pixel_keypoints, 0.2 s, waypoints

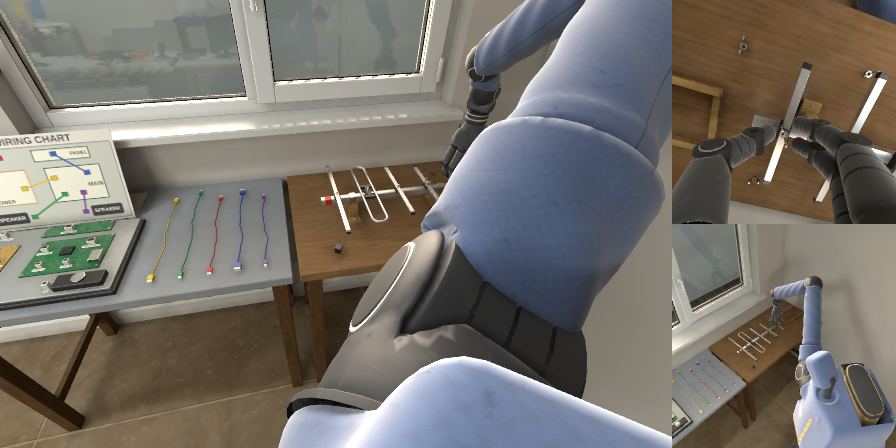R 399 -159 1017, 0 76 65, -91 26 -31, 21, tips 0 -22 177, 15 21 178, -15 21 178. Base. Head -63 40. Camera 653, 0 -76 -64

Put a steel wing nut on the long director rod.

R633372494626421495619425498t500500500i500499499m500501500 B500500500
